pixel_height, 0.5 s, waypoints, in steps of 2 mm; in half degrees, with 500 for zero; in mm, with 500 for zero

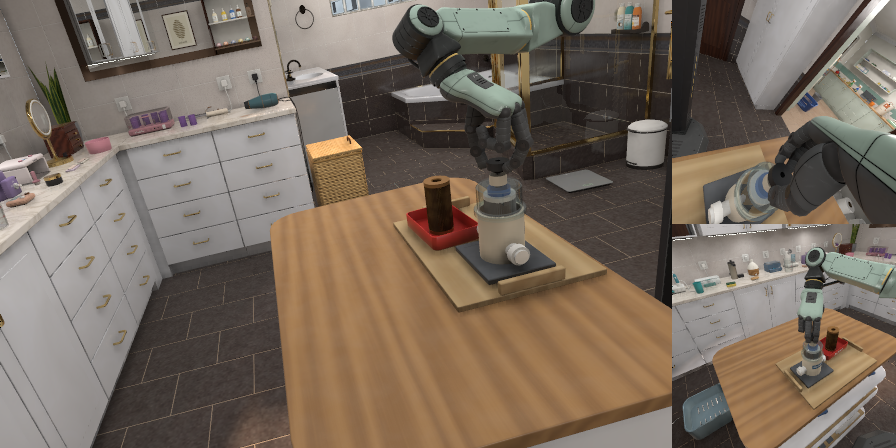R 238 276 815, 0 100 0, 75 0 -66, 31, tips 20 31 149, 31 81 150, 8 81 150, -13 48 80. Camera 1271, -7 39 92, 98 18 0

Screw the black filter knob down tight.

R496159497501591499484t501511497i498494498m500493497r500500494
